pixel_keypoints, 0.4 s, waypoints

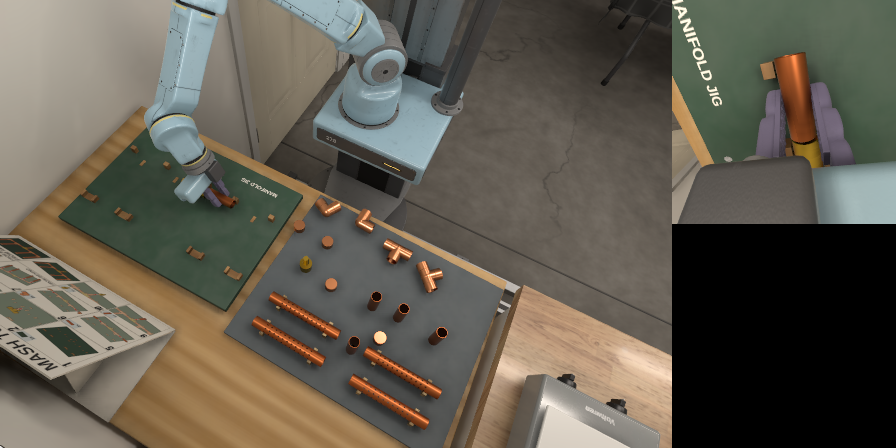R -256 -69 966, 32 62 72, -47 76 -44, 20. Base. Camera 883, 7 -47 -88

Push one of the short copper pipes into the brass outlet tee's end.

R357395500388448495384458505
